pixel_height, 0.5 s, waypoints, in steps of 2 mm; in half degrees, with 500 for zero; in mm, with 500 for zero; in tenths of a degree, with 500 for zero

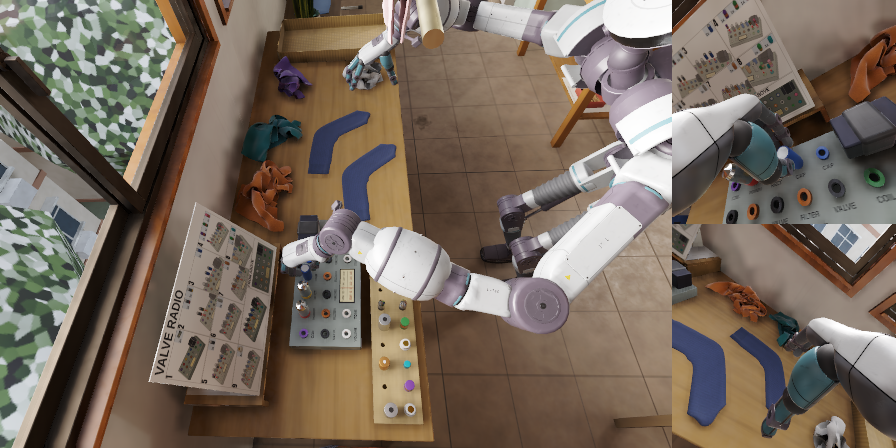R 66 815 1033, 0 100 0, -100 0 -4, 119, tips 21 -14 152, 30 130 154, 6 130 155. L -160 953 422, 0 100 0, 99 0 11, 19, tips 21 -37 153, 34 -76 154, 9 -77 155. Base. Camera 1867, -6 86 51, 100 7 0

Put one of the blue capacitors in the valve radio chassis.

R372082526 L305269449500500500483t503472491i498513496m498514494 B500500500
